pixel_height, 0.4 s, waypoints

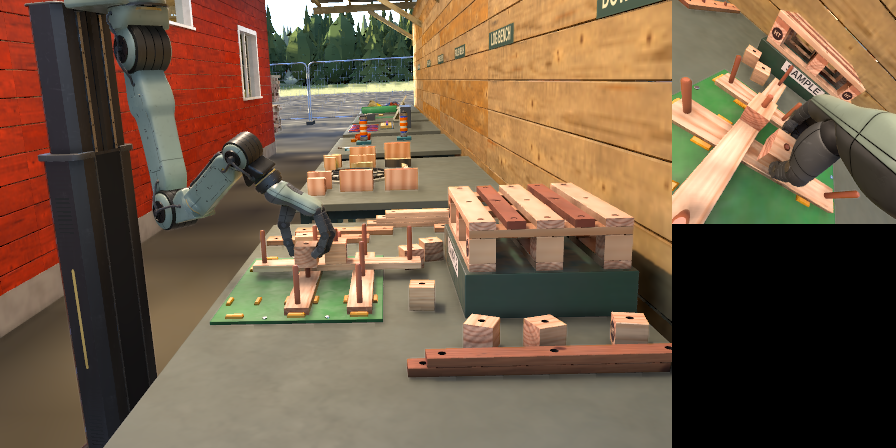R -85 367 1370, 1 100 0, 100 -1 -8, 44, tips 20 25 148, 27 87 150, 5 88 150, -17 80 146. Base. Camera 459, -1 22 97, 100 5 0

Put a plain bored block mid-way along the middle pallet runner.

R306262058499500500486t503534490i499477494m501488497 B501500500
